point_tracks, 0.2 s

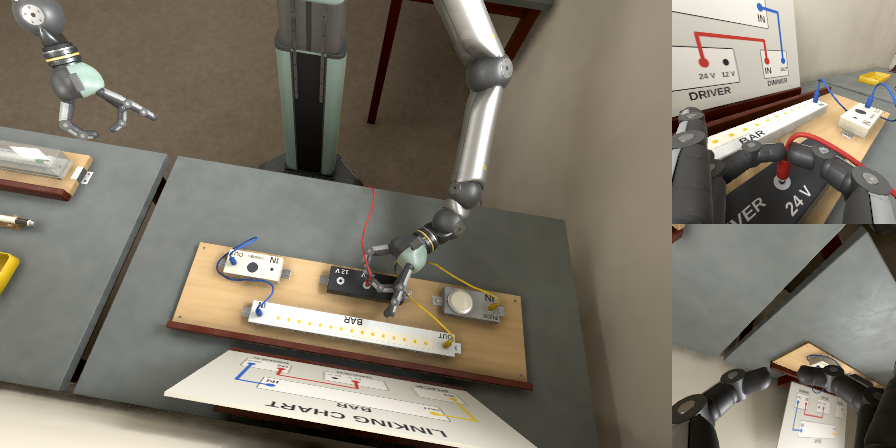R -504 -195 805, 19 82 54, 81 -44 39, 22, tips 0 -21 129, 23 103 129, 0 19 131, -23 103 129. L 72 127 814, -82 55 -18, -58 -76 31, 0, tips 0 12 129, 23 -84 143, 0 -6 131, -23 -78 145. Base. Camera 1722, 6 -45 -89
0: (73.8, 77.4, 0.740)
1: (94.7, 137.5, 0.797)
2: (115.1, 130.8, 0.813)
3: (0.000, -0.021, 0.129)
4: (0.023, 0.103, 0.129)
5: (0.000, 0.019, 0.131)
6: (-0.023, 0.103, 0.129)
10: (409.8, 250.0, 0.836)
11: (364.9, 276.8, 0.818)
12: (370.3, 284.0, 0.811)
13: (0.000, 0.012, 0.129)
14: (0.023, -0.084, 0.143)
15: (0.000, -0.006, 0.131)
16: (-0.023, -0.078, 0.145)
base: (0.000, 0.000, 0.000)

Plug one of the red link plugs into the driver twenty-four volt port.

0: (73.8, 77.5, 0.740)
1: (94.7, 137.5, 0.797)
2: (115.1, 130.8, 0.813)
6: (-0.023, 0.102, 0.129)
10: (409.7, 249.8, 0.836)
11: (364.7, 277.3, 0.823)
12: (370.1, 284.5, 0.817)
13: (0.000, 0.000, 0.122)
14: (0.023, -0.089, 0.140)
15: (0.000, 0.011, 0.119)
